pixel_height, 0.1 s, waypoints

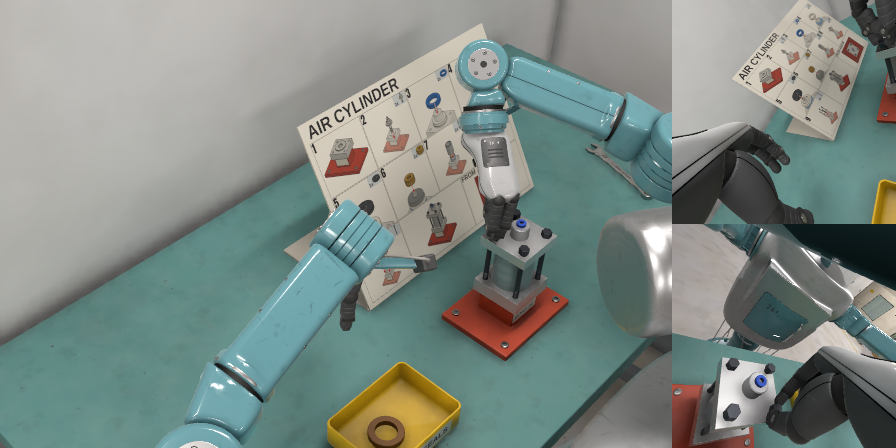R 221 835 948, 0 100 0, 10 0 -99, 1, tips 16 36 123, 16 59 125, 6 44 72. L 5 833 806, 0 100 0, 26 0 -97, 57, tips 15 -10 124, 21 -83 126, 4 -83 125. Base. Camera 1005, 0 66 75, 100 0 0

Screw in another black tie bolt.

R492226170501539500499t501511496i502488495m500500496 L337298172499501499501t500500500i500500500m500500500 B500500500
